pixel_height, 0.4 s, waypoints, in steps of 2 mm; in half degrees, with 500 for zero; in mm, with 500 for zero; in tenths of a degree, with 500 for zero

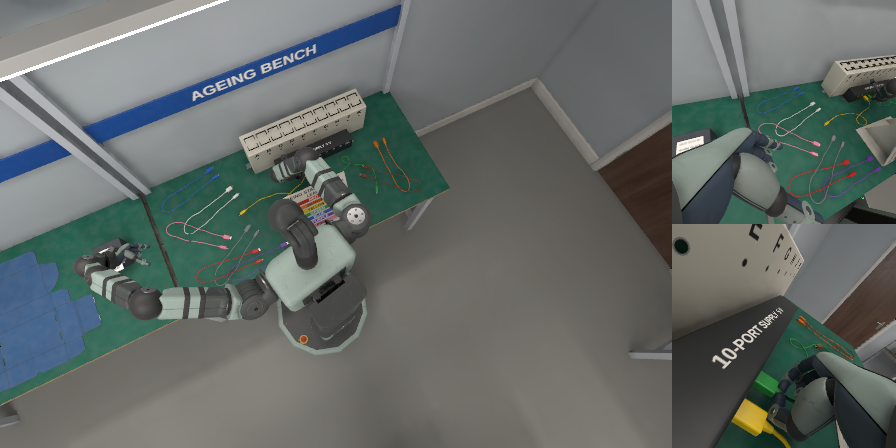R -82 1691 793, -3 96 26, 94 -6 33, 0, tips 14 32 90, 17 44 92, 6 38 53, -9 37 47. L -634 1378 312, 80 59 -5, 36 -55 -75, 60, tips 12 11 103, 13 -88 104, 5 -37 62, -8 -34 55. Base. Camera 2523, 2 95 30, 100 -2 0

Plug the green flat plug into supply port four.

R309169416500500500510t500492501i497512500m500498509r500498507 L147254573500500500499t500499500i499499499m500500500r500500500 B500500500
